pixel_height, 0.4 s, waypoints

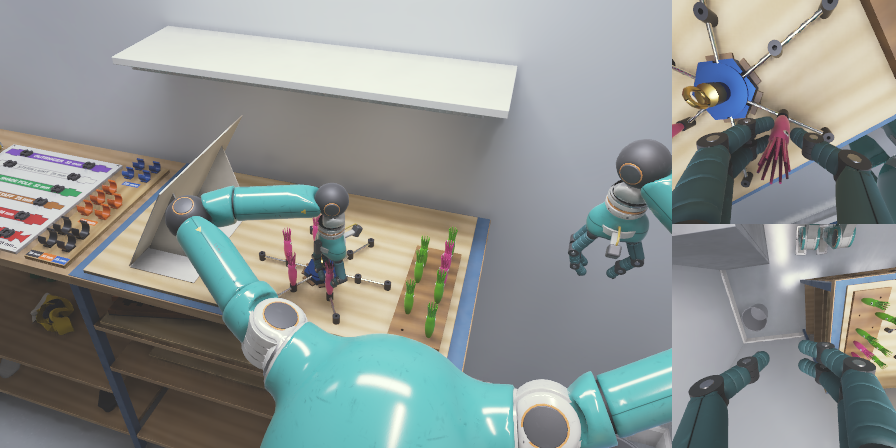R 460 646 724, 5 99 15, -92 -1 38, 31, tips 0 -25 145, 12 24 147, -12 23 147. L -14 890 960, -2 100 5, 53 5 -85, 16, tips 0 15 143, 12 -19 146, -12 -18 146. Base. Camera 975, 0 60 80, 100 0 0

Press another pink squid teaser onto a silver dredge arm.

R597266330500500500499t500501500i500500500m500500500 L329271104500500500526t500515502i500489501m500488501 B500500500
